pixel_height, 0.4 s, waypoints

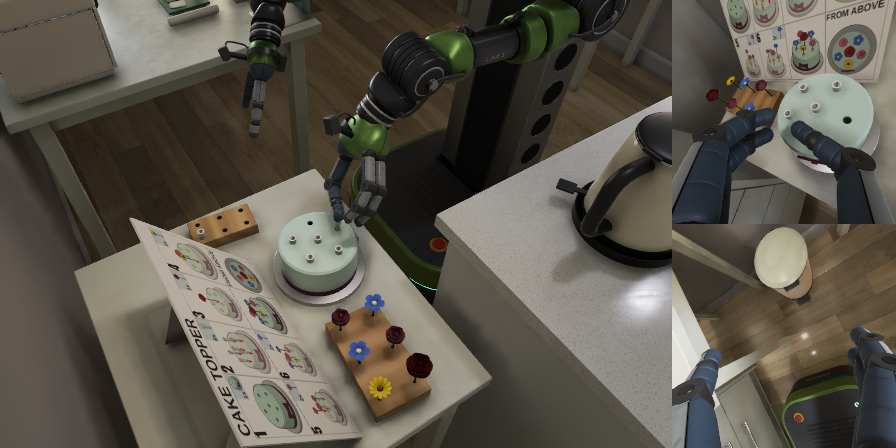R -172 702 878, -24 92 -31, -17 27 95, 126, tips 0 -75 146, 12 74 147, -12 74 147. L 15 613 535, -23 57 -79, -66 50 56, 16, tips 0 16 144, 12 -17 146, -12 -18 147. Base. Camera 730, 0 77 64, 100 0 0

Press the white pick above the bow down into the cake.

R252115027i500500500m500500500 L346214112500500500506t500506502i500501500m500500500 B500500500
